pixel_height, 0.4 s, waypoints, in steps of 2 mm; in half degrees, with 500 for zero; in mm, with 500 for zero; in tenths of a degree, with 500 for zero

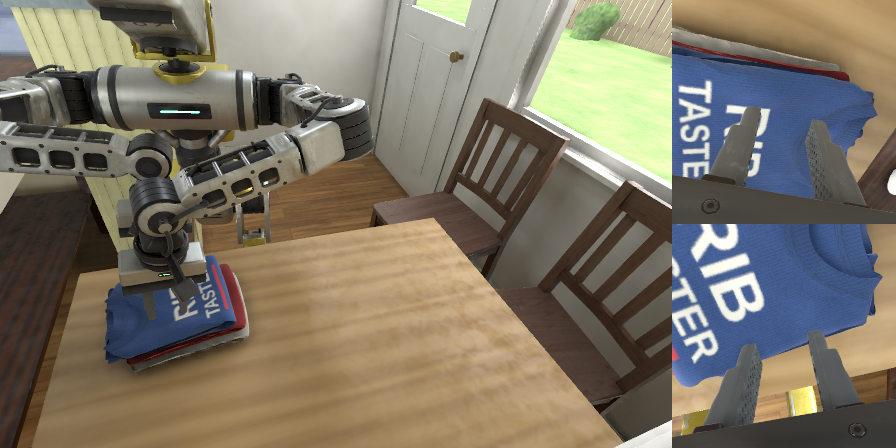R -289 496 461, -12 99 -9, -91 -15 -38, 36. L -235 496 352, -15 99 -3, -89 -15 -43, 36. Base. Camera 1395, 6 64 77, 100 -9 0

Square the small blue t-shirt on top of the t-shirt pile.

R214250445497494506505 L227291445497498506505 B500500500
